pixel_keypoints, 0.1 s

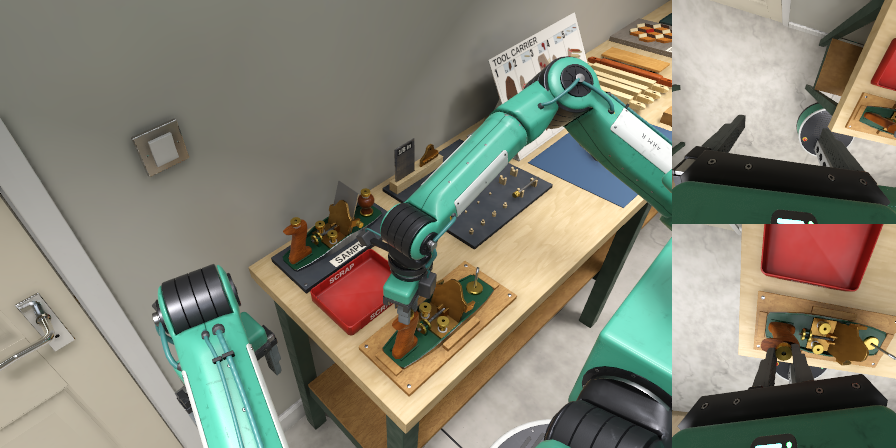R 134 162 914, 9 73 68, 49 -63 60, 23. L -134 238 690, 9 72 69, 71 -53 46, 110. Base. Camera 894, -9 -72 -69

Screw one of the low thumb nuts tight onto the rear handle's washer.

R571564499566631511574623490 L383681500440706500366800500 B500500500
